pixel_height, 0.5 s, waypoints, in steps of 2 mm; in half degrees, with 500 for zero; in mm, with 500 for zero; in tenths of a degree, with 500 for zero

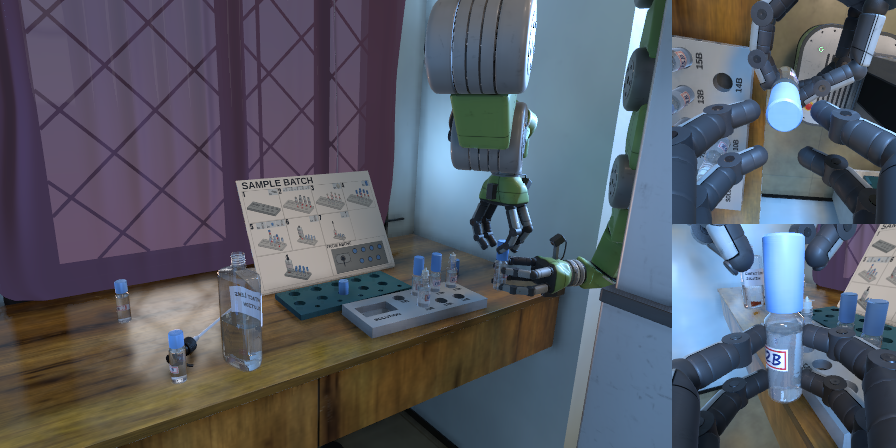R 367 356 934, -99 0 -15, -15 0 99, 19, tips 19 -17 146, 18 18 145, -18 17 146, -18 -17 146. L 347 281 923, 0 100 0, 59 0 -81, 34, tips 19 26 146, 18 -24 146, -18 -19 145, -18 19 144. Base. Camera 1206, 0 25 97, 100 -1 0

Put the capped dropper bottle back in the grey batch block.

R501275425500500500486t500534480i500454469m500454468r500546468 L500244463500465500499t499499500i500499500m500495502r500506502 B500500500
